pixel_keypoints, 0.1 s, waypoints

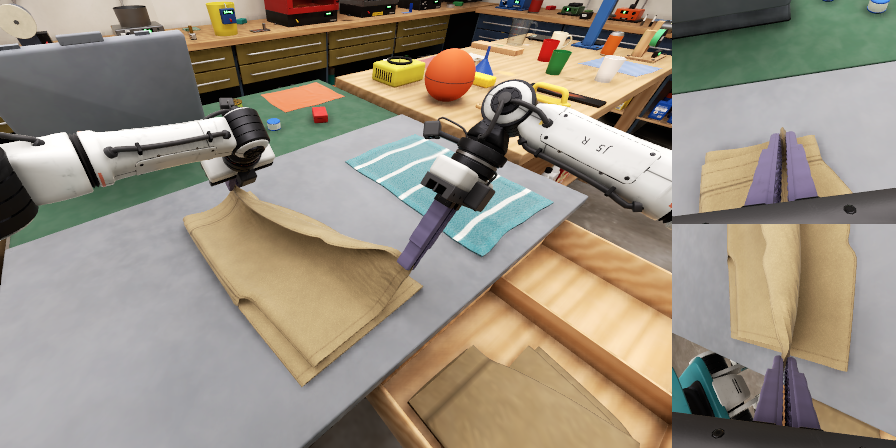R 120 60 474, -45 83 32, 67 8 74, 4. L -244 -97 686, -39 18 90, 80 -41 43, 7. Base. Head 6 43. Camera 1323, 0 -73 -68

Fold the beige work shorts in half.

R593398224549525298557521293 L376389401381416418372420422 B500500500 E505500
